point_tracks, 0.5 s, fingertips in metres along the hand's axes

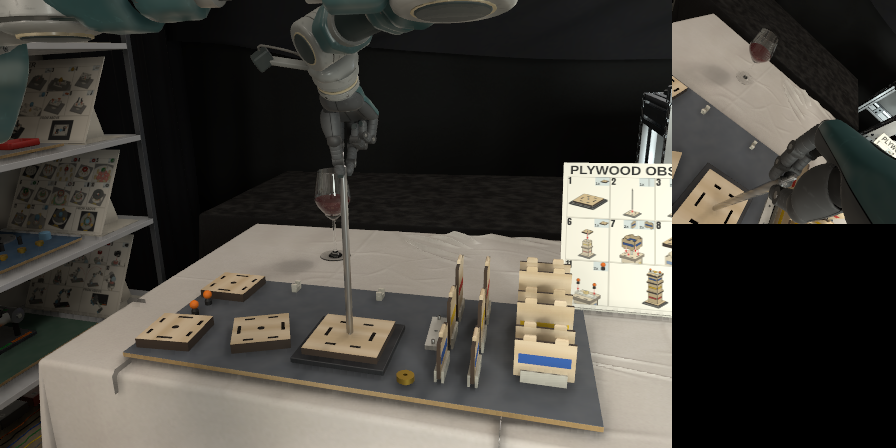R 10 -90 870, 4 96 29, 28 -29 92, 2, tips 15 37 124, 23 53 125, 6 54 125, -10 43 56, -22 42 51. Base. Camera 498, -5 -96 -29
0: (338.3, 88.5, 0.836)
1: (339.2, 167.7, 0.860)
2: (343.0, 165.0, 0.880)
3 thumb: (0.015, 0.037, 0.124)
4 index: (0.023, 0.053, 0.125)
5 middle: (0.006, 0.054, 0.125)
6 ring: (-0.010, 0.043, 0.056)
7 little: (-0.022, 0.042, 0.051)
base: (0.000, 0.000, 0.000)

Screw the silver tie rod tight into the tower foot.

0: (339.0, 88.9, 0.838)
1: (336.0, 167.2, 0.869)
2: (348.0, 166.0, 0.875)
3 thumb: (0.015, 0.050, 0.119)
4 index: (0.022, 0.048, 0.123)
5 middle: (0.006, 0.049, 0.123)
6 ring: (-0.011, 0.042, 0.056)
